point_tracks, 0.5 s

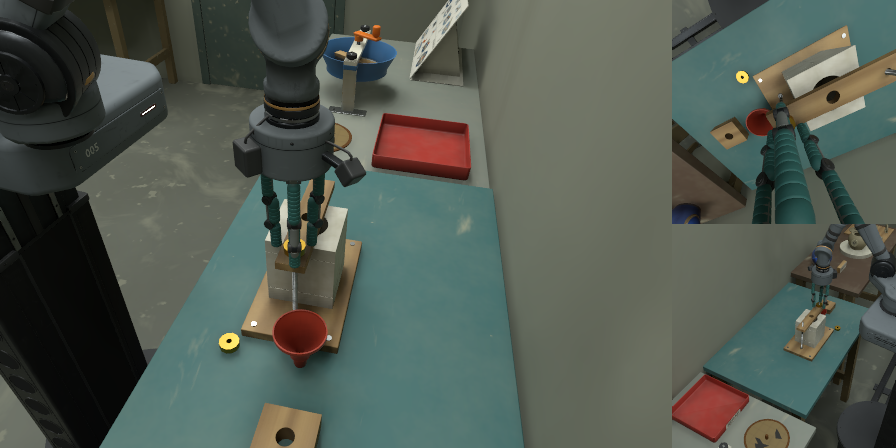R -60 28 664, -5 77 63, -9 -63 77, 43. Base. Camera 628, 5 -77 -63
0: (292.1, 172.0, 0.588)
1: (293.7, 258.0, 0.640)
2: (292.8, 228.5, 0.688)
base: (0.000, 0.000, 0.000)

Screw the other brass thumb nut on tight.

0: (290.7, 160.7, 0.578)
1: (297.5, 248.7, 0.630)
2: (286.9, 220.3, 0.676)
